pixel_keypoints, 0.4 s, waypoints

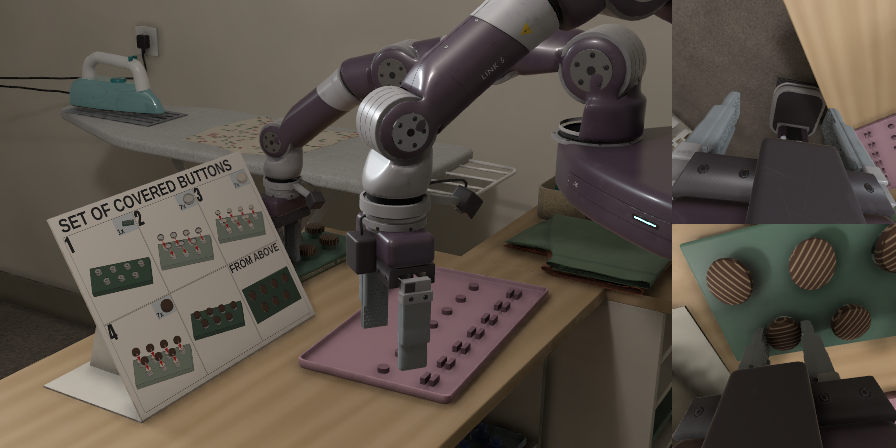R -94 60 1899, 0 94 34, 60 -27 75, 38. L 58 115 1083, 0 94 33, -32 -31 89, 94. Base. Camera 1503, 0 -94 -33

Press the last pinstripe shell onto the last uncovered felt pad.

R447454500434557497459540503 L556501501 B500500501
